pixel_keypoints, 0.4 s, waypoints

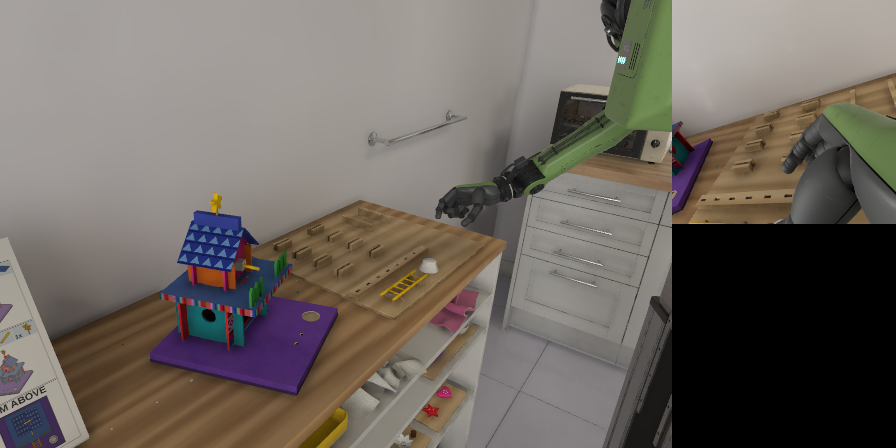R 275 -15 1156, -56 71 -43, -78 -27 57, 33, tips 15 13 124, 15 80 125, 6 43 74, -10 40 66. Base. Camera 1439, 3 -92 -39

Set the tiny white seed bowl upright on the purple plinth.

R633470517621525520603516516t499500500i500500500m500500500r500500500 B500500500
